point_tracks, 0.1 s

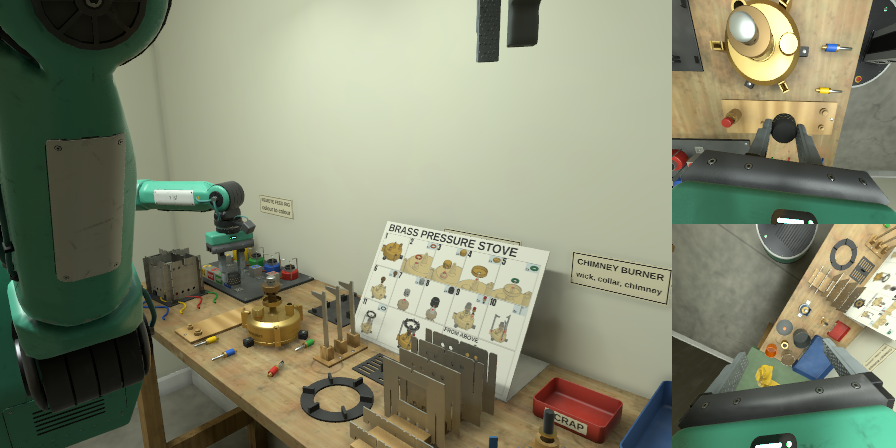R 144 -158 405, 4 97 23, 10 -23 97, 110. L -267 134 1218, 4 97 23, -83 16 -54, 35. Base. Camera 548, -4 -97 -23
0: (508.2, -118.8, 0.377)
1: (523.5, 27.1, 0.342)
2: (485.8, 49.1, 0.468)
10: (228.1, 229.8, 1.191)
11: (222.0, 276.9, 1.203)
12: (241.9, 272.4, 1.233)
base: (0.000, 0.000, 0.000)

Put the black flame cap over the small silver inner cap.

0: (509.1, -119.0, 0.377)
1: (524.2, 27.2, 0.342)
2: (486.3, 49.0, 0.468)
10: (242.9, 218.6, 1.160)
11: (238.4, 266.8, 1.175)
12: (254.9, 263.2, 1.199)
